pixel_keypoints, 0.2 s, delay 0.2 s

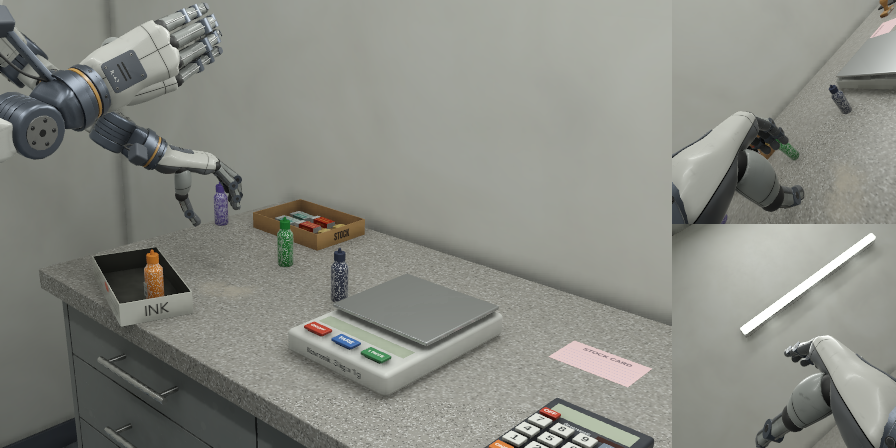R -208 -225 990, 9 -39 92, 90 -35 -24, 96, tips 15 -12 123, 21 106 124, 4 106 125, -13 107 122, -28 104 102. L -212 -24 1459, 30 86 41, -89 41 -20, 58, tips 14 -10 124, 21 -83 125, 4 -83 125, -12 -84 122, -27 -86 109. Camera 595, 1 -95 -32

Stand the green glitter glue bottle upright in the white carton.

R293247500 L399375538404475538438450540t500500500i500500500m500500500r500500500l500500500
